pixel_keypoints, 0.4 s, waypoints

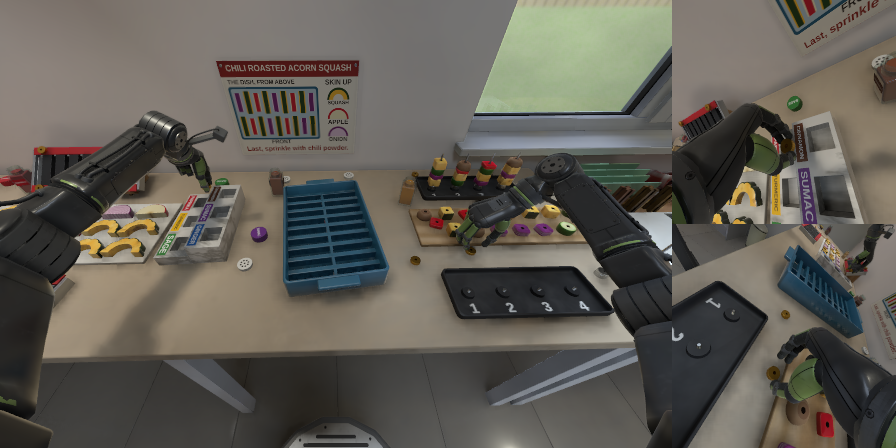R 360 49 625, 0 73 68, -100 2 -2, 35, tips 15 21 125, 24 72 125, 6 72 125, -10 41 66, -22 39 59. L -375 -114 699, -1 73 69, 38 64 -67, 18, tips 15 -30 124, 24 -62 125, 6 -63 125, -10 -43 56, -22 -42 51. Base. Head 0 44. Camera 512, 0 -72 -70

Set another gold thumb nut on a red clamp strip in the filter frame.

R654484530642534526626535526t500506500i500494500m500494500r500500500l500500500 L353381500370443507370437493t501487497i499507498m500506498r500501500l500500500
